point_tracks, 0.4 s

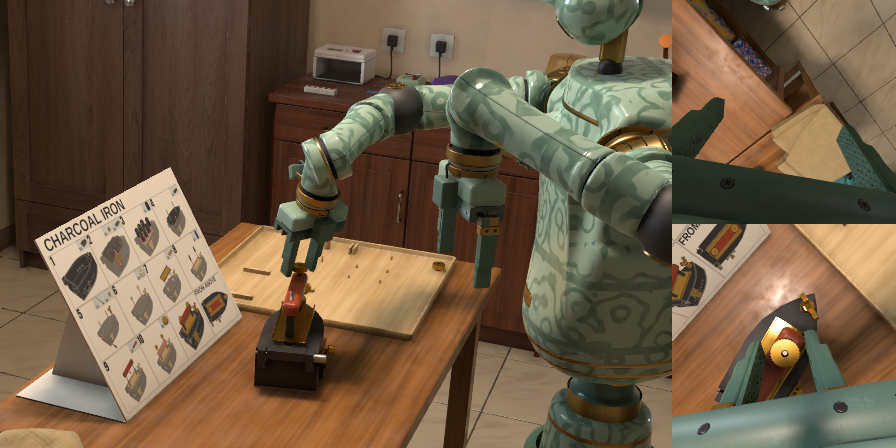R -61 69 1864, -23 82 52, 77 -17 61, 39. L 164 47 1449, -6 94 34, 29 34 -89, 110. Base. Camera 1635, 6 -94 -33
0: (313.8, 204.5, 1.801)
1: (283.8, 267.9, 1.846)
2: (312.1, 260.9, 1.882)
10: (471.3, 170.9, 1.408)
11: (482.4, 278.9, 1.391)
12: (443.4, 241.3, 1.507)
base: (0.000, 0.000, 0.000)

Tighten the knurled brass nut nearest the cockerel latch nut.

0: (309.8, 197.3, 1.820)
1: (294.5, 270.8, 1.835)
2: (302.2, 258.0, 1.890)
10: (471.4, 170.8, 1.408)
11: (482.5, 278.8, 1.391)
12: (443.5, 241.3, 1.507)
